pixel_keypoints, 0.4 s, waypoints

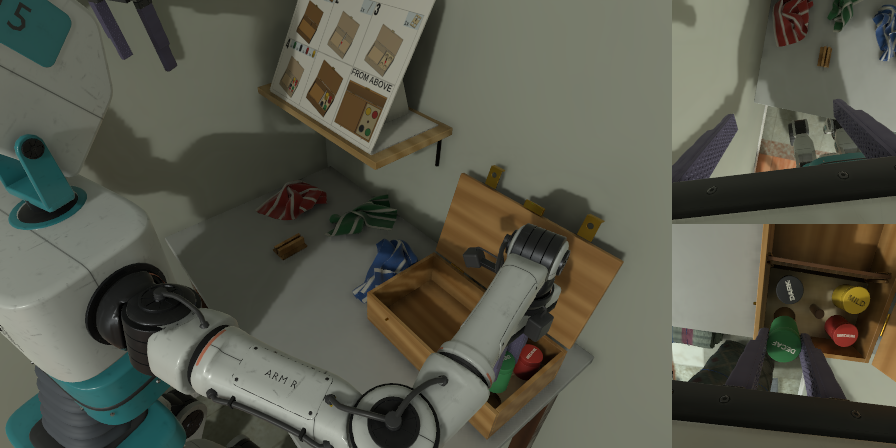R 275 234 745, 5 77 64, 81 -41 42, 41. L -372 -327 872, 15 66 74, 82 33 -46, 128. Base. Camera 818, -5 -76 -64

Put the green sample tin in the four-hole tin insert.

R674654522649732522671704518 L279156500 B500500500
